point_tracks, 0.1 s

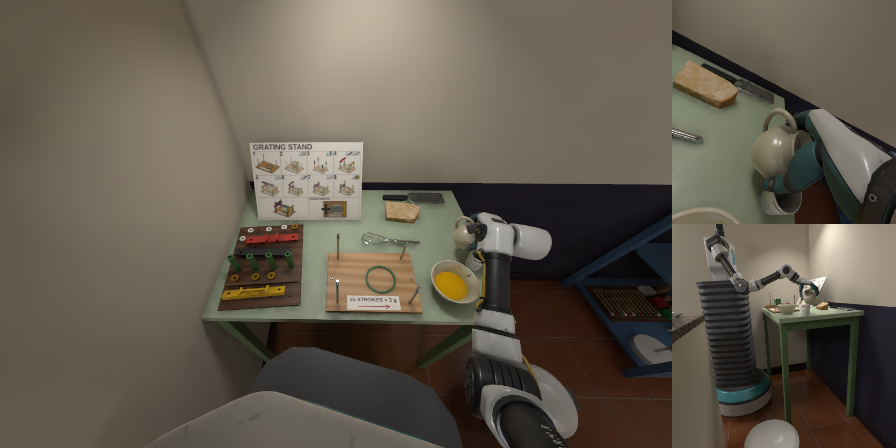R 437 37 728, -3 46 89, 28 -85 44, 80, tips 16 0 124, 21 95 125, 3 96 125, -12 91 122, -27 92 108. Base. Head 14 49. Camera 1549, 0 -66 -75
0: (493.6, 216.5, 0.622)
1: (469.3, 248.2, 0.706)
2: (469.6, 221.2, 0.751)
3: (0.016, 0.000, 0.124)
4: (0.021, 0.095, 0.125)
5: (0.003, 0.096, 0.125)
6: (-0.012, 0.091, 0.122)
7: (-0.027, 0.092, 0.108)
base: (0.000, 0.000, 0.000)
head: (0.250, 0.851)

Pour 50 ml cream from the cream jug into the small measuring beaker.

0: (493.6, 215.9, 0.621)
1: (469.4, 245.7, 0.709)
2: (469.6, 222.6, 0.747)
3: (0.016, 0.042, 0.119)
4: (0.020, 0.071, 0.125)
5: (0.004, 0.083, 0.125)
6: (-0.012, 0.085, 0.122)
